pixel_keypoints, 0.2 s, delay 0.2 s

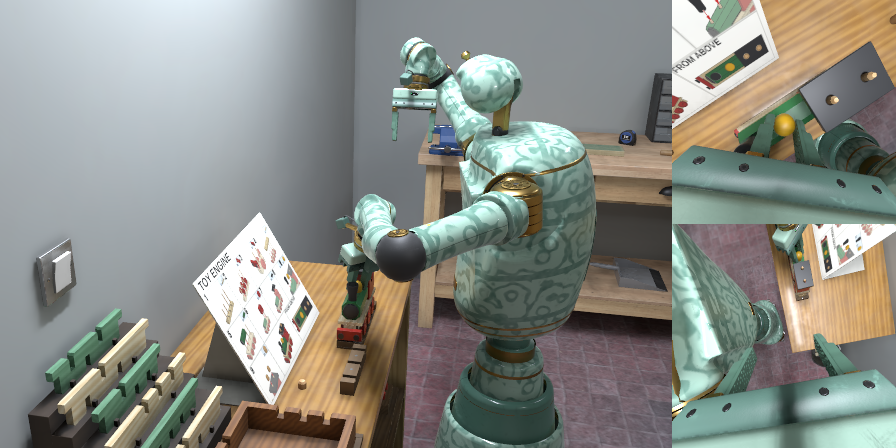R 196 -224 1803, -7 100 3, -98 -7 18, 80. L 50 147 1665, -17 80 57, 84 -18 51, 26. Base. Camera 843, 1 -94 -35

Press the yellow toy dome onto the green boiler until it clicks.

R578300500 L530533501531587503509596498 B500500500
